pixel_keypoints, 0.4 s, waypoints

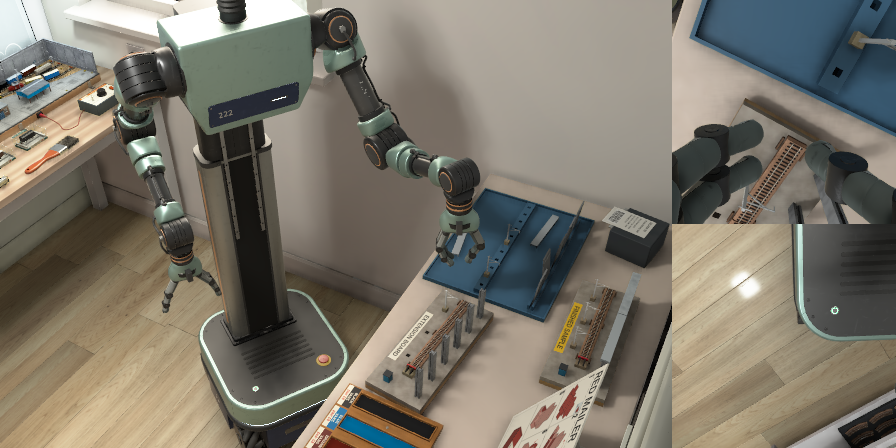R -397 204 2079, 4 77 64, 89 -32 33, 126, tips 0 -75 146, 12 74 147, -12 74 147. L 295 80 1805, 10 78 61, 99 0 -16, 24, tips 0 21 145, 12 -20 147, -12 -20 147. Base. Camera 2139, -4 -77 -64

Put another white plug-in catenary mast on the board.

R349562500 L665444557669505554648502553t500500500i500500500m500500500
